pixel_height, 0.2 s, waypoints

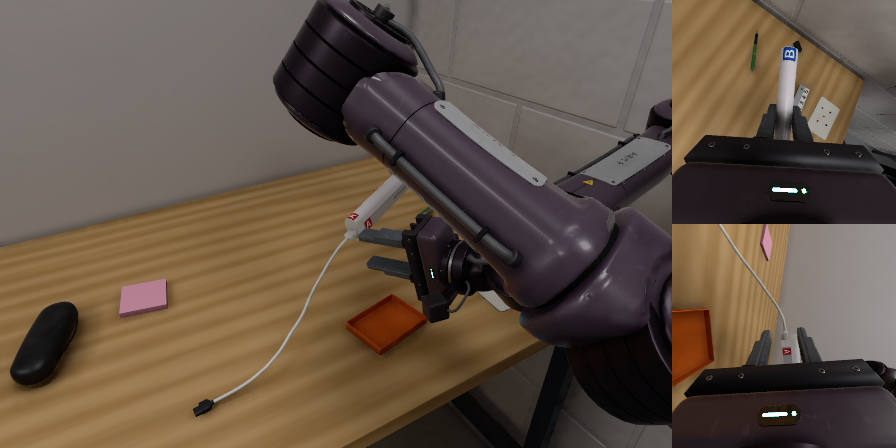R 50 377 558, -77 22 60, -27 -96 1, 38. L 147 340 788, 48 81 32, 77 -22 -60, 21. Camera 541, 0 51 86, 100 1 0

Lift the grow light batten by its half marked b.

R364244159498501500494 L418159201500500501479
